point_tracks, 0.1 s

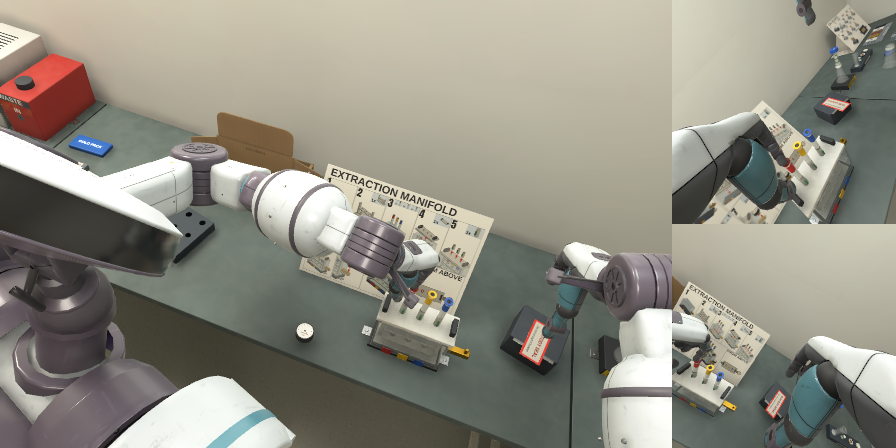R 365 131 795, -11 65 76, 34 -69 64, 59, tips 22 3 153, 21 113 155, 9 54 93. L 145 132 974, -7 62 79, -77 47 -44, 14, tips 22 -34 153, 23 -82 154, 9 -54 92. Camera 1063, 11 -64 -76
0: (589.0, 258.7, 0.704)
1: (551.0, 320.2, 0.770)
2: (553.3, 282.5, 0.820)
3: (0.022, 0.003, 0.153)
4: (0.021, 0.113, 0.155)
5: (0.009, 0.054, 0.093)
10: (417.7, 254.5, 0.880)
11: (399.7, 291.7, 0.967)
12: (411.2, 283.1, 0.982)
13: (0.022, -0.034, 0.153)
14: (0.023, -0.082, 0.154)
15: (0.009, -0.054, 0.092)

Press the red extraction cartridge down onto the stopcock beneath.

0: (588.9, 258.7, 0.704)
1: (550.9, 320.2, 0.770)
2: (553.2, 282.6, 0.820)
5: (0.009, 0.054, 0.092)
10: (415.1, 255.7, 0.880)
11: (397.3, 292.8, 0.967)
12: (408.7, 284.3, 0.981)
14: (0.023, -0.081, 0.155)
